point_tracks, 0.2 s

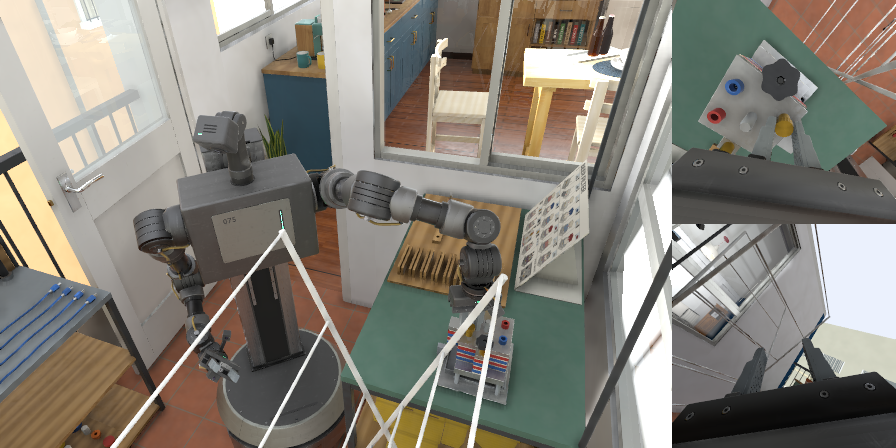R -301 408 1295, 41 -5 -91, -77 -55 -32, 50. L 328 248 1156, 6 80 59, -100 9 -1, 24. Base. Camera 1862, -6 -80 -59
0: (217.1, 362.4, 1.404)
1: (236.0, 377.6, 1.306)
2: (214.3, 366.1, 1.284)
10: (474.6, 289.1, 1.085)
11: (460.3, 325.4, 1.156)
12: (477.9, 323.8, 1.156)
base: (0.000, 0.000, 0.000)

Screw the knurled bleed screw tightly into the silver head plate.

0: (217.2, 362.4, 1.404)
1: (236.1, 377.6, 1.306)
2: (214.3, 366.2, 1.284)
10: (474.8, 289.7, 1.087)
11: (465.0, 324.1, 1.161)
12: (473.4, 326.1, 1.154)
